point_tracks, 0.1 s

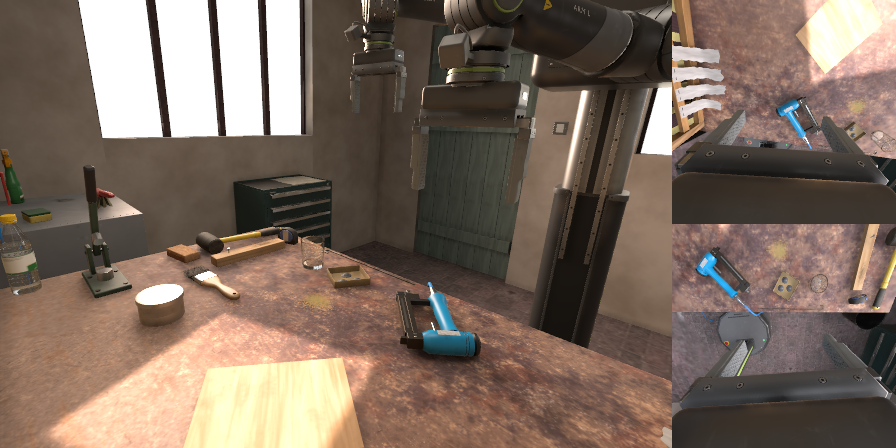R 95 -278 814, -1 96 29, -76 -20 62, 110. L 161 -49 437, -1 96 29, -76 -20 62, 110. Camera 398, 2 -96 -29
0: (377.3, 51.0, 0.779)
1: (398.7, 106.0, 0.773)
2: (353.2, 106.8, 0.854)
10: (473.0, 84.4, 0.402)
11: (414.8, 179.0, 0.477)
12: (515.9, 192.1, 0.397)

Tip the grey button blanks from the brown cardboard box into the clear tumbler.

0: (377.3, 50.8, 0.779)
1: (398.6, 105.8, 0.773)
2: (353.1, 106.6, 0.853)
10: (473.3, 84.5, 0.403)
11: (415.0, 179.1, 0.477)
12: (516.2, 192.2, 0.397)
